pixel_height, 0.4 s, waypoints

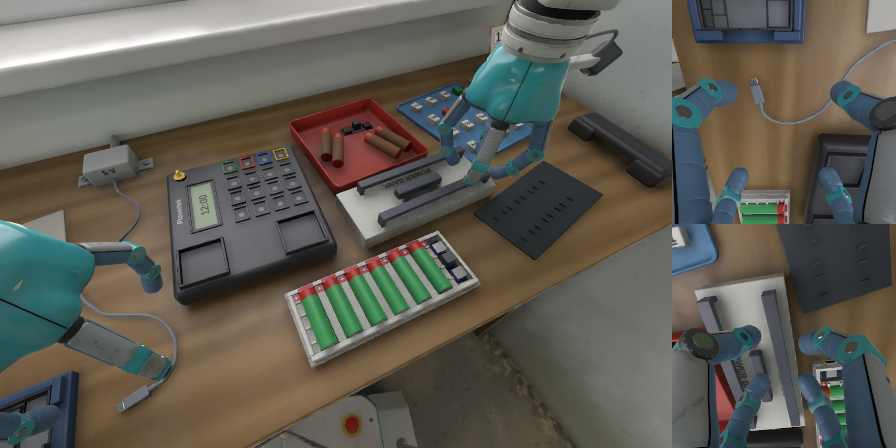R 166 234 264, 0 100 0, -46 0 -89, 43, tips 0 -32 123, 24 0 123, 0 25 123, -25 0 124. L -182 237 62, -1 100 0, -94 -1 35, 91, tips 0 52 123, 52 0 123, 0 -52 123, -52 0 123. Base. Head -7 53. Camera 311, 0 80 60, 100 0 0

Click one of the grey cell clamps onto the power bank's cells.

R474160074501482500487t500509499i496500499m500495499r506500499 L101340074500500499501t500501500i500500500m500500500r500500500 B500500500
